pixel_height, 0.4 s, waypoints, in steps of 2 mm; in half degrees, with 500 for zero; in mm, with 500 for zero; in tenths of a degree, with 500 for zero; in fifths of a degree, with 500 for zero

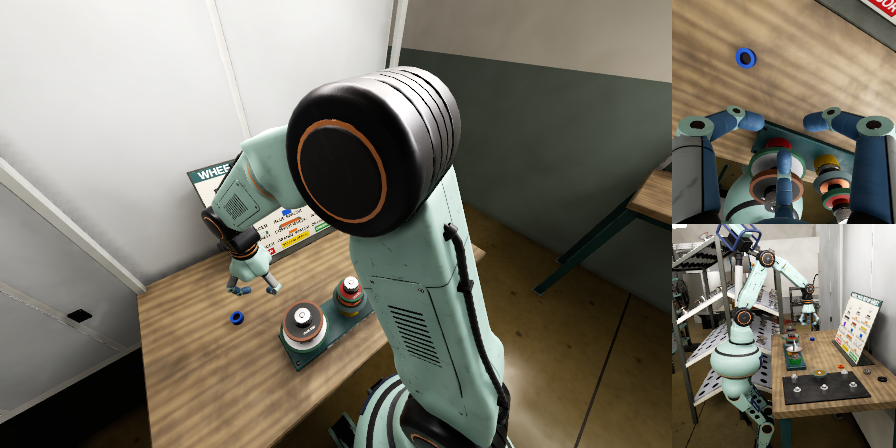R -202 538 320, 0 100 1, 86 0 51, 48, tips 0 -32 133, 27 16 133, -27 16 133. Base. Head -36 44. Camera 1536, 0 69 72, 100 0 0

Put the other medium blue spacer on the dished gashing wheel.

R232309453500500501501t500500499i501500500m500500500 B500500500
